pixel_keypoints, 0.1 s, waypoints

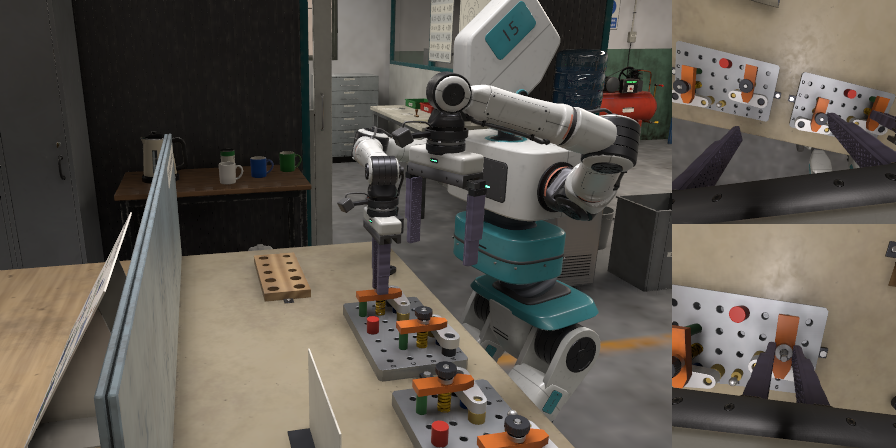R 98 136 1339, 0 95 30, -22 -29 93, 25. L 179 38 1041, 0 95 30, -57 -25 79, 128. Base. Camera 1476, 0 -95 -30

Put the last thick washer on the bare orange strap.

R544513500547597497540584504 L606429500 B500500500
